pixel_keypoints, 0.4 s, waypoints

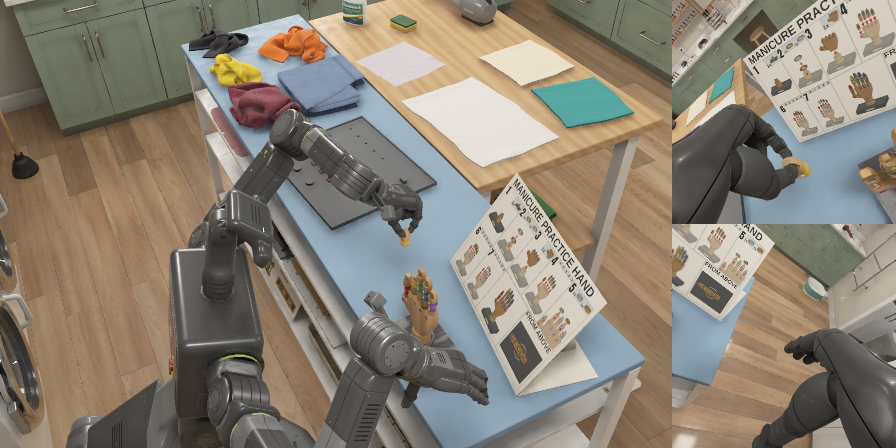R 173 280 1120, 6 73 68, 97 -20 14, 96, tips 15 -12 123, 21 106 124, 4 106 125, -13 107 122, -28 104 102. L 153 14 1497, 10 70 71, -88 39 -26, 0, tips 15 -37 124, 16 -59 125, 7 -45 63, -10 -43 56, -22 -42 50. Base. Camera 1296, -5 -73 -68

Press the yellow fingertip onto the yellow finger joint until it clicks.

R607684501570762500636738500t500500500 L577484448573548450584541451t502490497i501510497m500500500r500500500l500500500 B500500500
